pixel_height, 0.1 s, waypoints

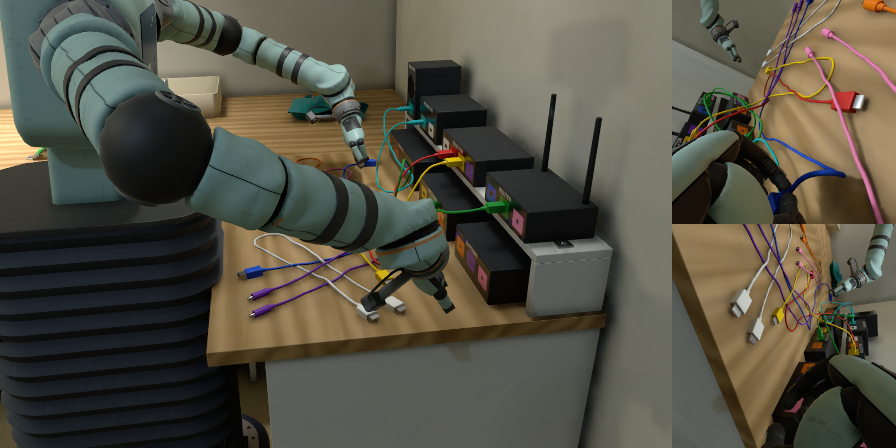R 138 457 721, 53 85 8, -14 0 99, 8, tips 15 24 90, 15 54 91, 5 36 62. L 49 486 1326, 28 96 -2, -21 8 97, 0, tips 14 -31 90, 16 -43 91, 6 -38 52. Base. Camera 531, -1 43 90, 100 2 0

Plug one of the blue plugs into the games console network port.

R445300074500500500501t499499500i500500500m500500500 L382172026501491500500t502487493i502512492m500501501 B500499500
